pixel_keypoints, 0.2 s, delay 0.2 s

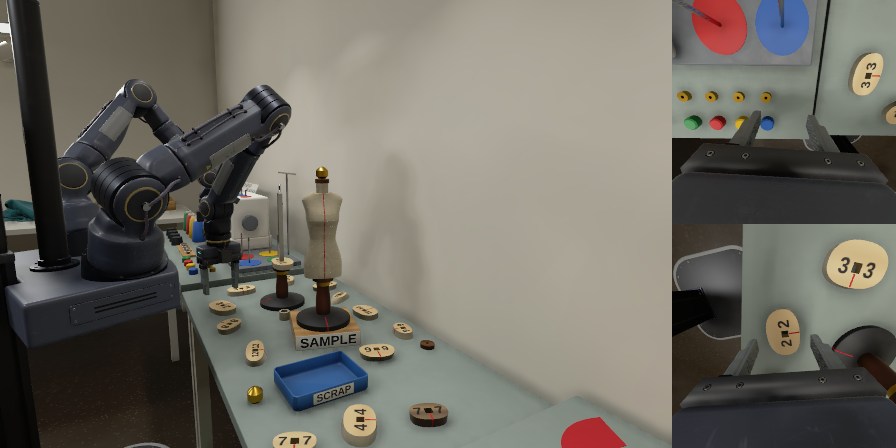R -320 175 1118, 0 99 17, 74 -11 67, 75. L -425 64 1380, 0 99 17, 39 16 -91, 66. Base. Camera 429, 0 -99 -17

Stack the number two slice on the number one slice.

R382540501369609499399597502 L374475500 B500500500
